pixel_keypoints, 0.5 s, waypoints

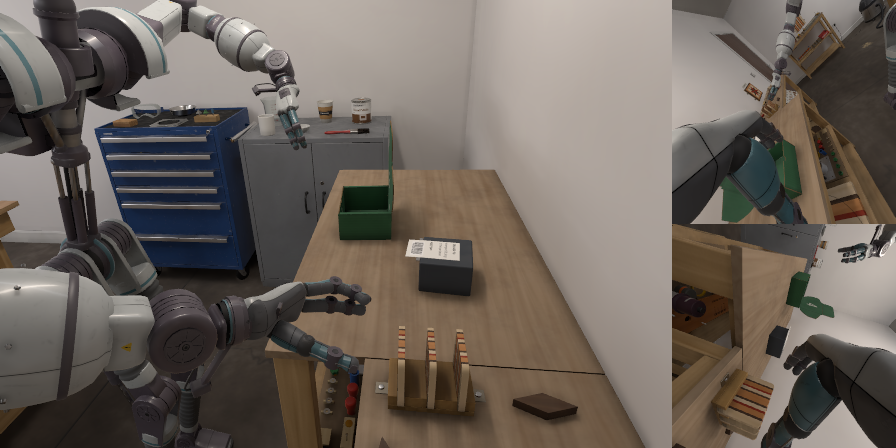R 24 164 641, 96 29 -2, 16 -46 87, 108, tips 21 -6 153, 29 122 154, 6 122 155. L -115 -256 1287, 34 89 30, -6 -30 95, 119, tips 21 14 152, 30 -130 153, 6 -130 154. Base. Camera 559, -6 -89 -45

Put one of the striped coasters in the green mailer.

R475659525544740530549655519t500502500i500498501m500499500 L447318500t500500500i500500500m500500500 B500500500
